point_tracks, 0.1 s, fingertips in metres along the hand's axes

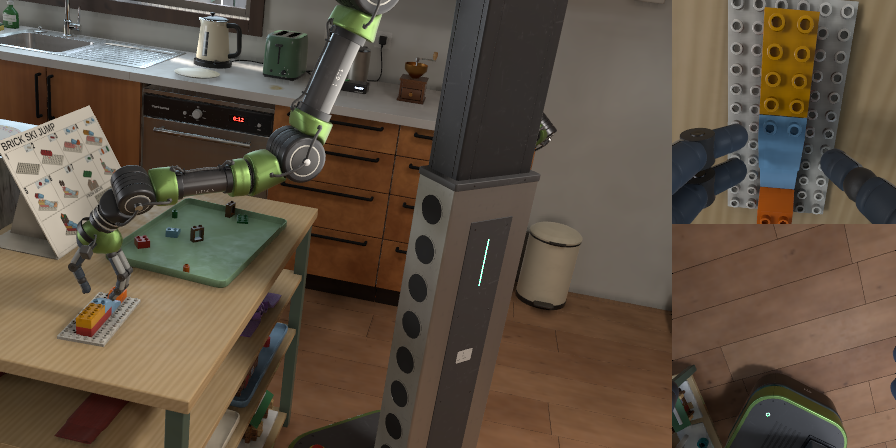R 522 -101 2304, -9 89 44, 92 24 -32, 126, tips 0 -75 146, 12 74 147, -12 74 147. L -482 132 1506, -9 93 37, -99 -14 10, 44, tips 0 31 145, 12 -30 147, -12 -30 146. Base. Camera 814, 12 -92 -38
0: (508.9, 154.9, 2.251)
1: (478.8, 185.4, 2.327)
2: (524.9, 196.2, 2.281)
3 thumb: (0.000, -0.075, 0.146)
4 index: (0.012, 0.074, 0.147)
5 middle: (-0.012, 0.074, 0.147)
10: (98.4, 233.7, 1.462)
11: (84.9, 285.3, 1.510)
12: (114.8, 289.9, 1.503)
13 thumb: (0.000, 0.031, 0.145)
14 index: (0.012, -0.030, 0.147)
15 middle: (-0.012, -0.030, 0.146)
base: (0.000, 0.000, 0.000)

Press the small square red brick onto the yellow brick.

0: (509.0, 155.0, 2.252)
1: (478.9, 185.5, 2.328)
2: (525.0, 196.3, 2.281)
10: (119.6, 209.7, 1.512)
11: (94.7, 256.1, 1.554)
12: (121.9, 267.1, 1.544)
13 thumb: (0.000, 0.032, 0.145)
14 index: (0.012, -0.031, 0.147)
15 middle: (-0.012, -0.031, 0.146)
